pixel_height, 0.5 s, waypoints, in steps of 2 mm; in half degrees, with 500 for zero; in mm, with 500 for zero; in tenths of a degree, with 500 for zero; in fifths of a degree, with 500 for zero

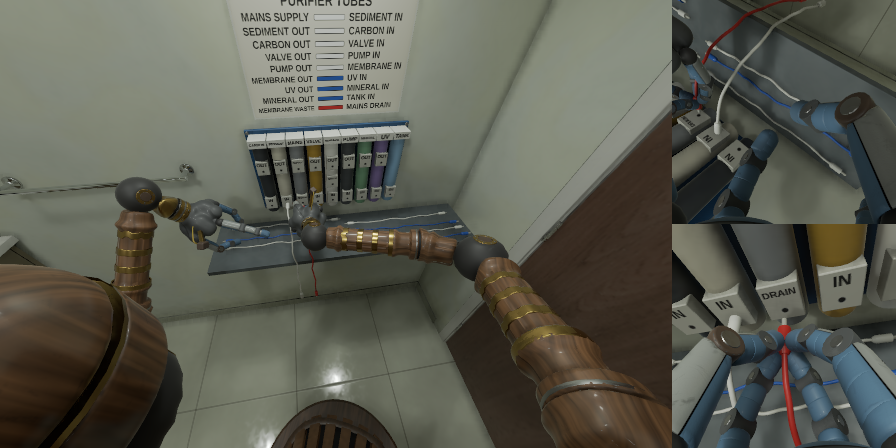R -130 592 684, -25 41 87, 56 80 -22, 8, tips 0 -13 179, 14 1 179, 0 14 179, -13 0 179. L -325 547 512, 46 83 33, -18 45 -87, 25, tips 0 22 179, 145 0 158, 0 -22 179, -145 0 159. Base. Head 15 44. Camera 1586, 0 70 72, 100 0 0

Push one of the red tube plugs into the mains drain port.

R303210497500500501492t500514492i477499486m500478487r521500487 L237234520500500500499t500500500i500500501m500500500r499500499 B500500500 E499500
